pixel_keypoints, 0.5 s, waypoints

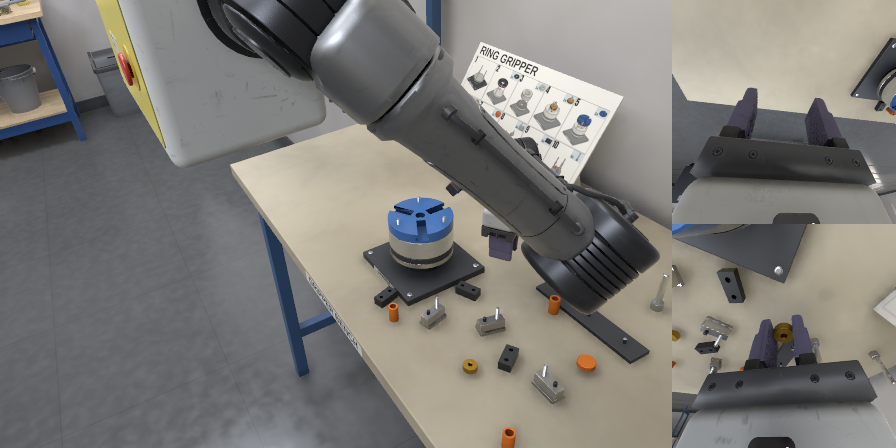R 297 41 965, 11 81 58, 52 -54 66, 22. L 16 -272 1195, 12 81 58, 41 49 -77, 60. Base. Camera 698, -11 -81 -58

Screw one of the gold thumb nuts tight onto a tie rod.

R625373474624471481621462470 L500233500 B500500500
